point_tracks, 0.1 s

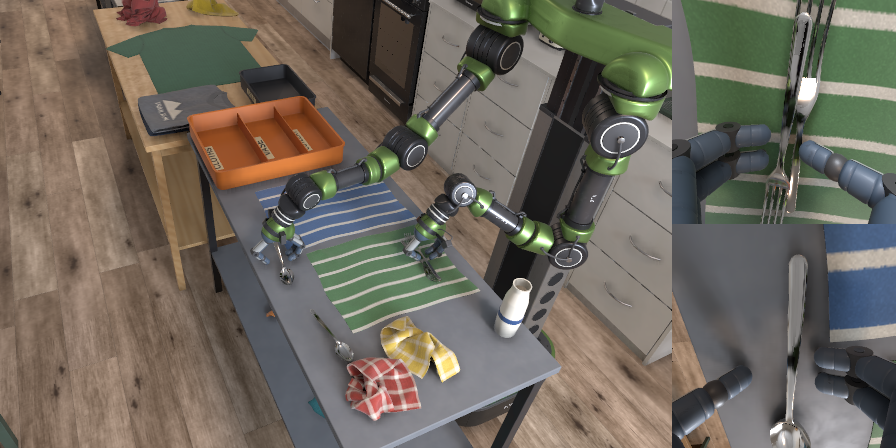R -161 102 1522, -6 76 65, 91 -22 34, 49, tips 0 -34 130, 12 31 130, -12 32 130. L 248 97 1545, -5 76 65, -91 23 -35, 22, tips 0 21 129, 12 -19 130, -12 -19 131. Base. Camera 1083, 5 -75 -65
0: (277.0, 227.2, 1.444)
1: (265.7, 262.6, 1.510)
2: (289.1, 256.6, 1.534)
3: (0.000, -0.034, 0.130)
4: (0.012, 0.031, 0.130)
5: (-0.012, 0.032, 0.130)
10: (429.5, 225.1, 1.467)
11: (416.0, 259.0, 1.538)
12: (428.8, 255.1, 1.552)
13: (0.000, 0.021, 0.129)
14: (0.012, -0.019, 0.130)
15: (-0.012, -0.019, 0.131)
base: (0.000, 0.000, 0.000)

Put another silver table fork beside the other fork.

0: (277.0, 225.0, 1.437)
1: (266.2, 260.5, 1.504)
2: (289.3, 254.5, 1.527)
3: (0.000, -0.032, 0.130)
4: (0.012, 0.032, 0.131)
5: (-0.012, 0.032, 0.131)
10: (430.1, 222.2, 1.460)
11: (416.5, 256.4, 1.531)
12: (429.4, 252.5, 1.546)
13: (0.000, 0.021, 0.130)
